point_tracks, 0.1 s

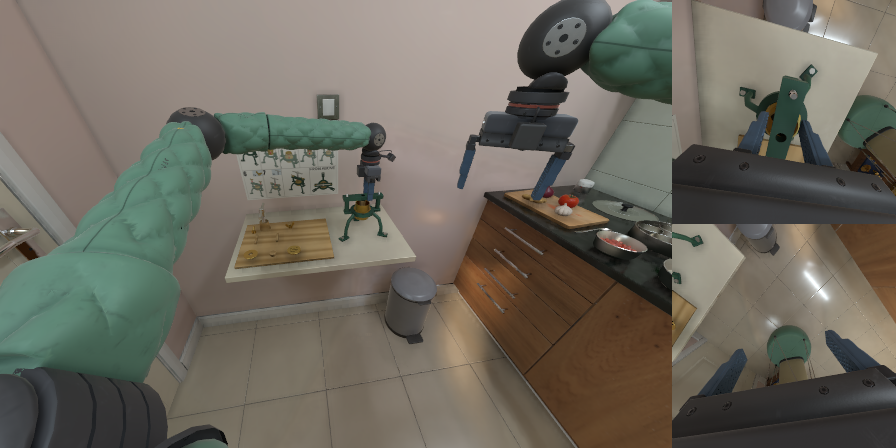R 299 -69 413, 0 84 55, 91 22 -34, 110. L 122 -113 855, 1 84 55, 15 54 -83, 44. Camera 533, 0 -83 -55
0: (527.5, 113.8, 0.347)
1: (458.3, 180.1, 0.435)
2: (540.4, 191.6, 0.391)
10: (369.4, 162.5, 0.789)
11: (369.3, 197.2, 0.829)
12: (364.8, 189.9, 0.881)

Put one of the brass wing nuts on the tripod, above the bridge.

0: (527.6, 113.7, 0.347)
1: (458.3, 180.1, 0.435)
2: (540.4, 191.6, 0.391)
10: (369.4, 159.8, 0.783)
11: (369.3, 194.8, 0.823)
12: (364.7, 187.7, 0.875)
